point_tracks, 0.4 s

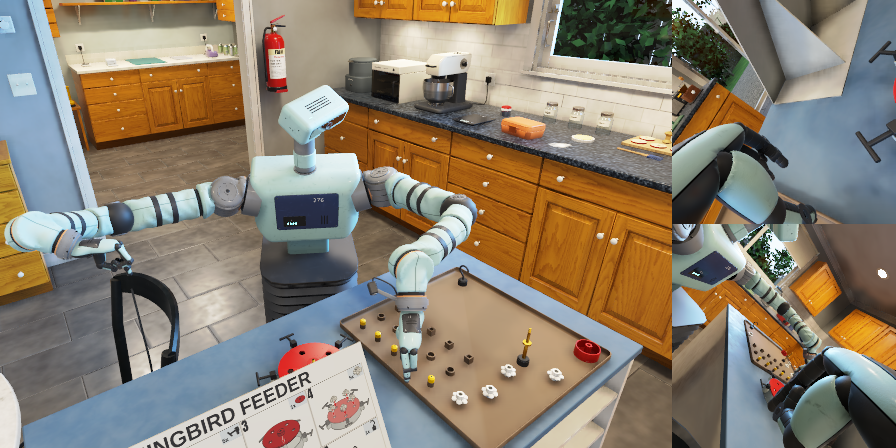R -464 107 1021, 43 79 44, 90 -43 -12, 0, tips 18 37 67, 15 40 105, 5 37 63. L 139 287 926, 0 89 46, 0 -46 89, 29, tips 13 -11 104, 13 -68 105, 6 -37 62. Base. Camera 752, -1 -89 -45
0: (90.2, 229.1, 0.968)
1: (122.5, 273.1, 1.023)
2: (130.1, 269.3, 1.020)
3: (0.018, 0.037, 0.067)
4: (0.015, 0.040, 0.105)
5: (0.005, 0.037, 0.063)
10: (408.2, 318.2, 0.871)
11: (402.5, 356.9, 0.948)
12: (405.7, 374.8, 0.904)
13: (0.013, -0.011, 0.104)
14: (0.013, -0.068, 0.105)
15: (0.006, -0.037, 0.062)
base: (0.000, 0.000, 0.000)

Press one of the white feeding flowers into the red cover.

0: (90.2, 229.1, 0.968)
1: (122.5, 273.0, 1.023)
2: (130.1, 269.3, 1.020)
10: (456.2, 327.3, 0.857)
11: (444.7, 366.5, 0.932)
12: (454.9, 384.6, 0.889)
